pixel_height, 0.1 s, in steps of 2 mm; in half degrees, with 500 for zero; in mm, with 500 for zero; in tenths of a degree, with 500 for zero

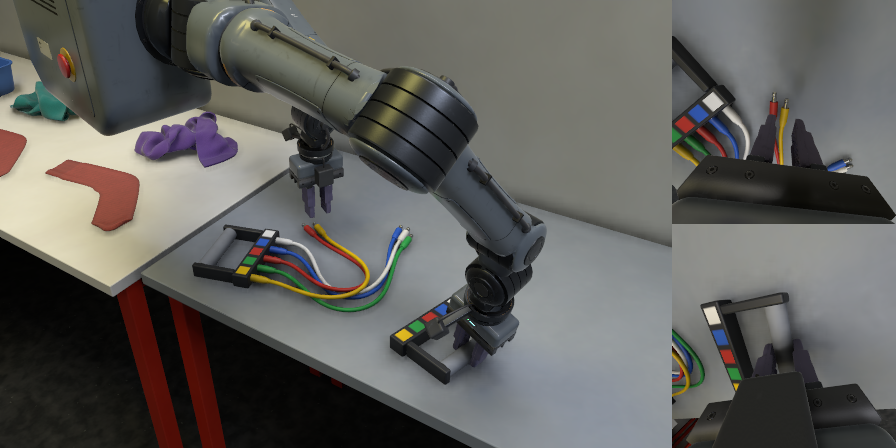R 184 766 782, -7 95 30, 62 27 -74, 27. L -64 726 1155, -2 100 6, 90 0 44, 25. Base. Camera 1589, -2 55 83, 100 4 0

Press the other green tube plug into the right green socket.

R471344411500498500473 L316205431500498500500 B498500493
